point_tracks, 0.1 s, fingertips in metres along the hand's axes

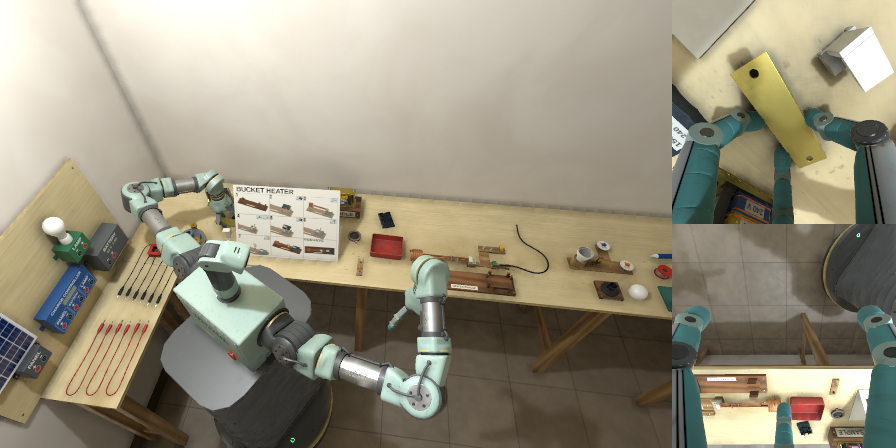R 237 273 1122, 2 64 77, -79 -46 40, 142, tips 0 -82 147, 71 41 147, -71 41 147. L -488 -21 1696, 2 63 77, -22 76 -61, 42, tips 0 31 147, 23 -15 147, -24 -16 147. Base. Camera 1300, -2 -64 -77
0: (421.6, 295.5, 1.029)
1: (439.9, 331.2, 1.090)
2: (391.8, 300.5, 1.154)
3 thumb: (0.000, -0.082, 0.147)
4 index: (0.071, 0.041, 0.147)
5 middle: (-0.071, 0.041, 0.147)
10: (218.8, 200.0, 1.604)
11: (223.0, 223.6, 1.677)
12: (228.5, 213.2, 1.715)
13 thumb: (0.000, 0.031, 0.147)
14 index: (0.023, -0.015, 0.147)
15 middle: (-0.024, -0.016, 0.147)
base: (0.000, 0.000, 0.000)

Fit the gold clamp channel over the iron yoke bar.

0: (421.5, 295.4, 1.029)
1: (439.8, 331.1, 1.090)
2: (391.7, 300.4, 1.154)
10: (218.4, 198.7, 1.598)
11: (223.3, 221.1, 1.676)
12: (227.5, 213.2, 1.705)
13 thumb: (0.000, 0.020, 0.145)
14 index: (0.023, -0.012, 0.146)
15 middle: (-0.024, -0.009, 0.147)
